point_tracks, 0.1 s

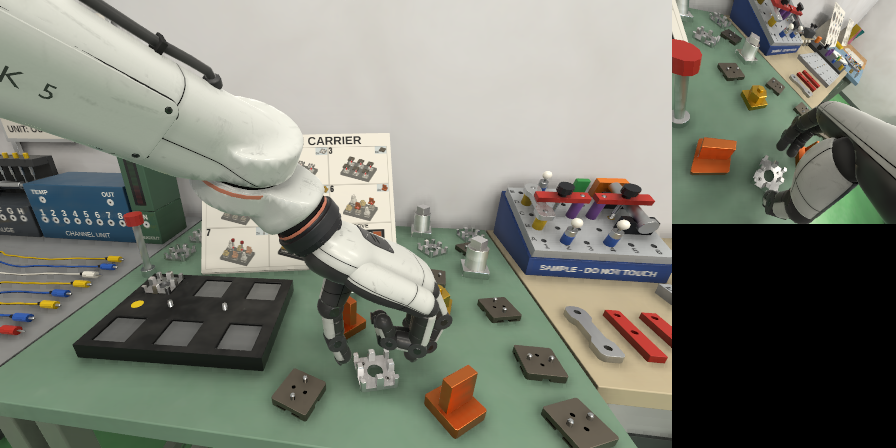R 53 159 411, 1 92 40, 99 -8 15, 66, tips 21 23 176, 34 110 178, 9 111 178, -14 57 94, -31 55 85. Base. Camera 1180, -1 -92 -40
0: (379.8, 264.9, 0.363)
1: (343.2, 348.8, 0.404)
2: (407.2, 340.0, 0.417)
3: (0.021, 0.023, 0.176)
4: (0.034, 0.110, 0.178)
5: (0.009, 0.111, 0.178)
6: (-0.014, 0.057, 0.094)
7: (-0.031, 0.055, 0.085)
base: (0.000, 0.000, 0.000)

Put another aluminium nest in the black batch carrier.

0: (378.8, 272.0, 0.367)
1: (342.5, 354.3, 0.408)
2: (406.2, 345.6, 0.421)
7: (-0.030, 0.056, 0.084)
